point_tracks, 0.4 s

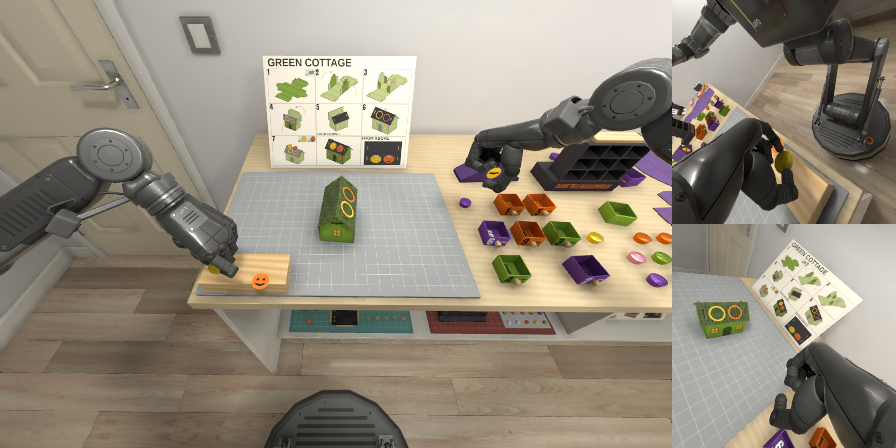R 269 -82 494, -12 70 71, -49 -66 57, 0, tips 17 24 106, 20 35 72, 6 43 75, -10 40 67, -21 39 60. L -212 79 460, 0 63 78, -88 -37 29, 15, tips 17 -26 107, 18 -68 108, 6 -44 65, -10 -41 58, -22 -41 53. Base. Head 0 45. Camera 493, 0 -65 -76
0: (511.5, 119.6, 0.410)
1: (477.8, 183.4, 0.489)
2: (469.6, 177.6, 0.500)
3: (0.017, 0.024, 0.106)
4: (0.020, 0.035, 0.072)
5: (0.006, 0.043, 0.075)
6: (-0.010, 0.040, 0.067)
7: (-0.021, 0.039, 0.060)
10: (188.3, 225.4, 0.367)
11: (210.5, 262.7, 0.465)
12: (225.1, 270.9, 0.455)
13: (0.017, -0.026, 0.107)
14: (0.018, -0.068, 0.108)
15: (0.006, -0.044, 0.065)
16: (-0.010, -0.041, 0.058)
17: (-0.022, -0.041, 0.053)
base: (0.000, 0.000, 0.000)
head: (-0.001, 0.787)

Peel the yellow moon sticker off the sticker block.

0: (511.5, 119.9, 0.410)
1: (478.0, 183.7, 0.489)
2: (469.5, 177.8, 0.500)
3: (0.017, 0.024, 0.107)
7: (-0.021, 0.038, 0.059)
10: (222.5, 209.9, 0.353)
11: (238.3, 246.2, 0.456)
12: (248.9, 248.9, 0.455)
13: (0.017, -0.030, 0.105)
14: (0.018, -0.064, 0.107)
15: (0.006, -0.045, 0.065)
17: (-0.021, -0.040, 0.053)
head: (0.001, 0.786)
